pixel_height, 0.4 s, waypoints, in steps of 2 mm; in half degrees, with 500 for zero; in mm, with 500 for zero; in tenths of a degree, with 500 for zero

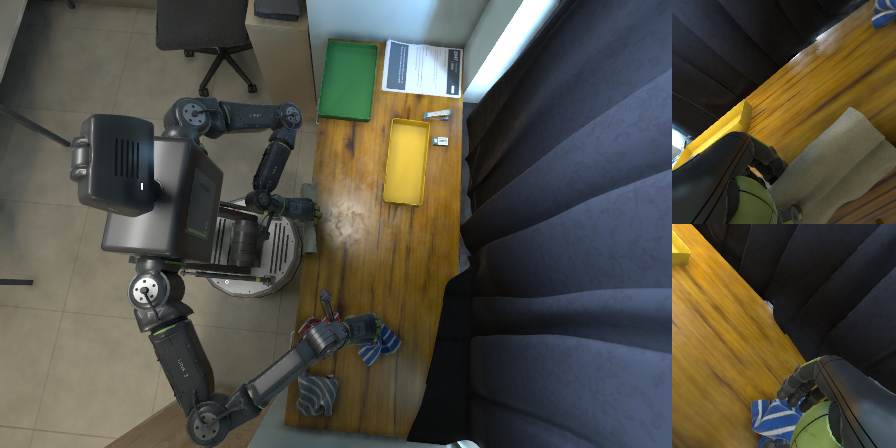R 67 1025 -83, 0 100 0, 99 0 14, 44, tips 15 18 124, 21 76 125, 4 76 125, -13 77 121, -28 79 110. L -96 1143 244, 19 98 -1, -98 19 6, 20, tips 15 -29 125, 21 -64 125, 4 -64 125, -13 -59 122, -27 -60 109. Base. Camera 1922, 0 98 20, 100 0 0

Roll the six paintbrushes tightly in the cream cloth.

R359319448500500500501t500501500i500500500m500500500r500500500l500500500 L309219394500500500498t500498500i500502499m500500500r500500500l500500500 B500500500
